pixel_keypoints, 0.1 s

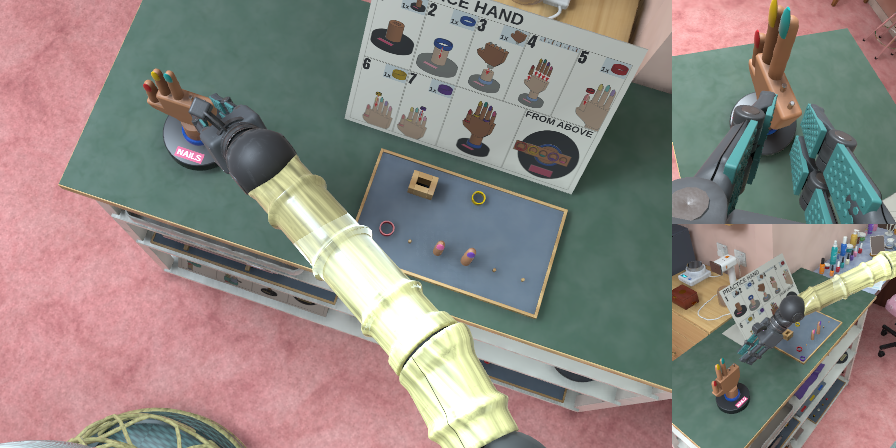R -184 -160 1212, -40 -36 84, 81 -57 14, 25. Camera 1343, 0 -27 -96

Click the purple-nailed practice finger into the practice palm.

R435400501396378501421353501
